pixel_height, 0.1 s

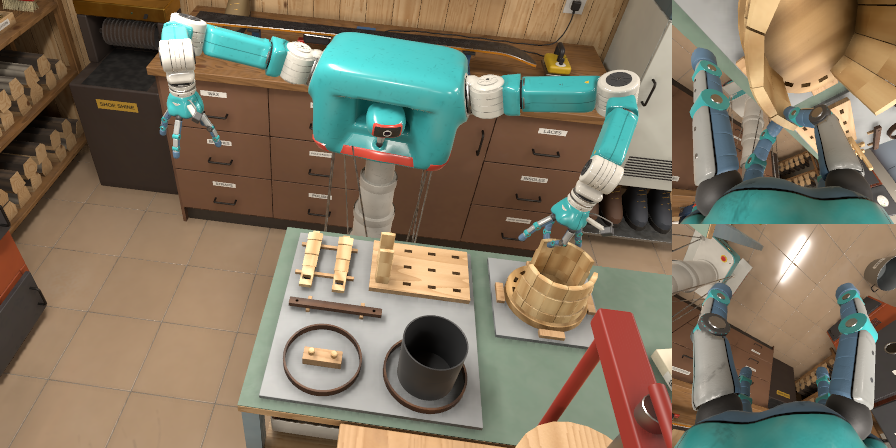R -319 769 1105, -1 100 1, -97 -1 26, 126, tips 0 -73 123, 72 0 123, 0 72 123, -72 0 123. L 572 914 934, -23 97 -2, 11 1 -99, 5, tips 0 8 121, 84 0 118, 0 -10 122, -76 0 121. Base. Camera 1060, 3 69 73, 100 -5 0

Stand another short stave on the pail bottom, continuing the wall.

R189136291 L548241146500500500495t500492496i501500500m500513493r501500500
